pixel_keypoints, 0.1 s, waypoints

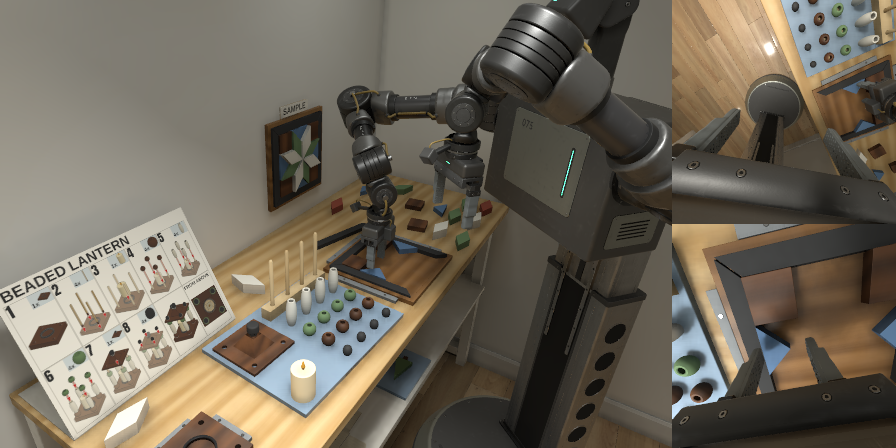R 112 97 1364, -3 88 47, 51 -39 77, 55. L 242 -30 1018, -3 88 47, -31 -46 84, 110. Base. Camera 779, 3 -88 -47

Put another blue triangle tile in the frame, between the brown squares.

R539465566534527563539510564 L622396501599458501630498501 B500500500
